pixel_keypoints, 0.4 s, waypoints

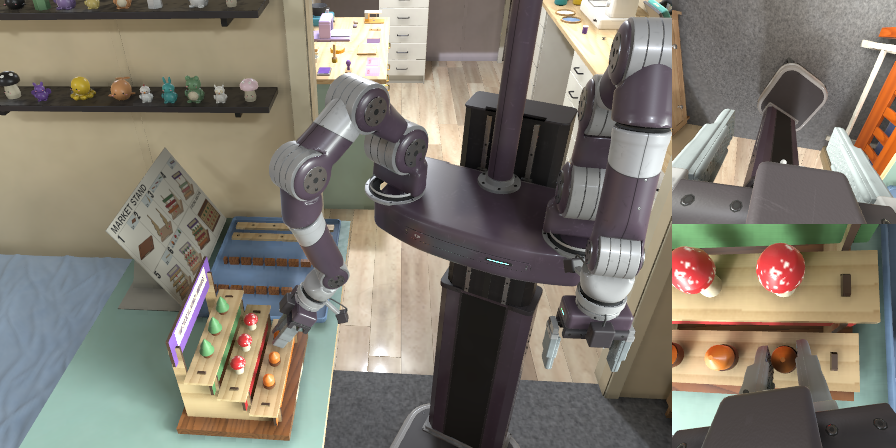R -128 257 1295, -53 72 45, -10 -58 81, 26. L 404 223 933, 4 81 59, -100 -2 9, 94. Base. Camera 1054, -4 -81 -59

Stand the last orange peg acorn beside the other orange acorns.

R470614499444680496443652503 L758622500 B500500500
